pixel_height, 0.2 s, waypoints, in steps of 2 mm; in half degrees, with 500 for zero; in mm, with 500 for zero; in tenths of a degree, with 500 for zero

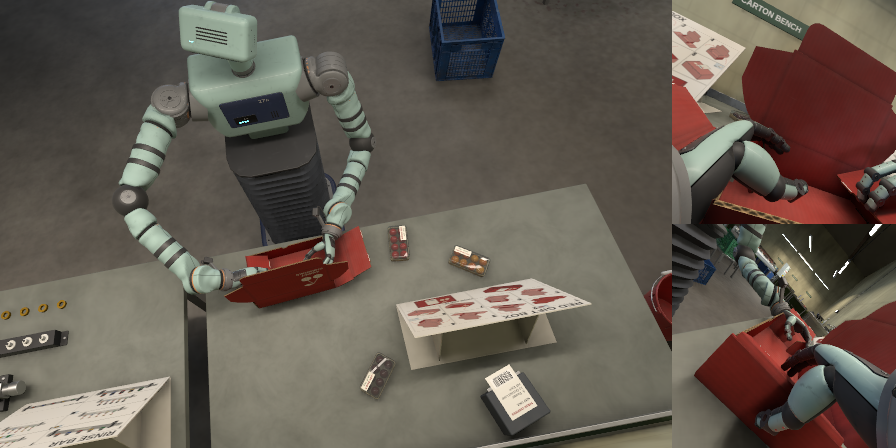R -352 1251 423, 25 97 5, 94 -25 24, 61, tips 13 4 104, 18 78 105, 3 79 105. L -192 1237 457, -77 21 -60, -56 22 80, 43, tips 13 -13 105, 18 -66 106, 7 -72 105. Base. Camera 2096, -8 90 43, 100 9 0

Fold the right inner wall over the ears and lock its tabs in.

R259280420493501502482t500508501i500494501m500498500 L310266425500500504498t499500500i500500500m496506500 B500500500
